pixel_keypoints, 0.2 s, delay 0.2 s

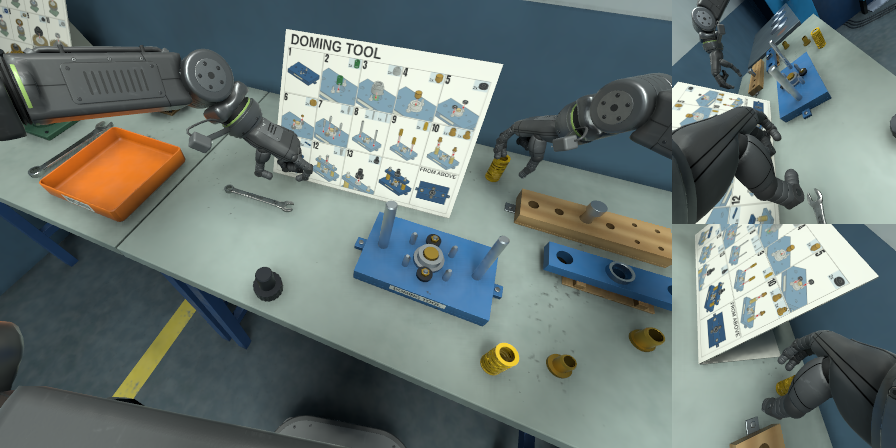R 334 -117 603, -1 60 80, -40 -73 55, 46, tips 13 10 104, 20 69 105, 5 68 105, -8 34 55, -18 33 50. L -92 -79 574, 0 59 80, -100 -8 6, 26, tips 13 -12 90, 13 -66 91, 5 -37 62, -8 -33 55, -18 -33 50. Base. Head 9 53. Camera 547, 0 -60 -80

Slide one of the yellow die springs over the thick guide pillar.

R699308636678402614664369617t500500500i500501500m500500500l500500500 L438350500438432500460435500t500500500i500500500m500500500r500500500l500500500 B500500500
